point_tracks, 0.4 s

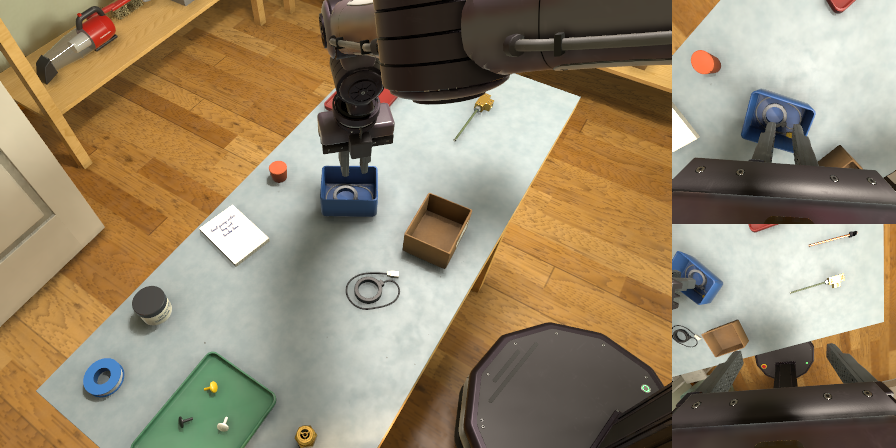R 260 -245 758, 4 57 82, 70 -60 39, 110. L 31 -98 856, 1 51 86, 98 -17 9, 22. Camera 732, -3 -57 -82
0: (529.8, -16.4, 0.660)
1: (482.0, 81.3, 0.733)
2: (531.3, 40.7, 0.783)
10: (354.9, 116.6, 0.753)
11: (365.3, 163.4, 0.858)
12: (341.4, 167.3, 0.854)

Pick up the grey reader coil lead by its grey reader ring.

0: (529.7, -16.4, 0.660)
1: (481.8, 81.2, 0.733)
2: (531.1, 40.8, 0.783)
10: (355.7, 126.8, 0.769)
11: (365.6, 171.3, 0.874)
12: (342.3, 175.8, 0.870)
